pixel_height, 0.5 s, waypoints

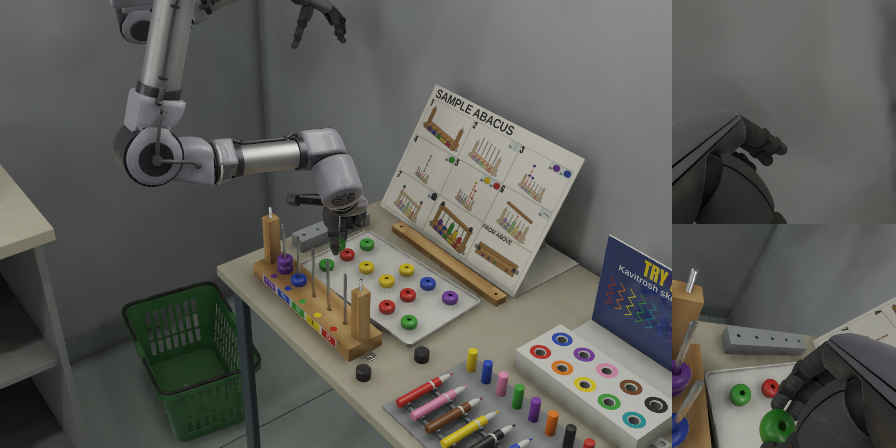R -3 953 1370, 0 100 -1, 12 0 99, 26, tips 15 25 124, 22 66 125, 5 66 125, -11 40 58, -27 38 54. L -45 783 1966, 0 100 0, -94 0 -35, 96, tips 15 12 123, 26 -105 124, 5 -106 125, -16 -106 122, -40 -102 103. Base. Camera 1073, 0 55 83, 100 0 0

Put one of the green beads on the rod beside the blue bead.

R317232174501514500485t500511497i500494499m500495498r500501499l500501499 L317039290500500500500 B500500500
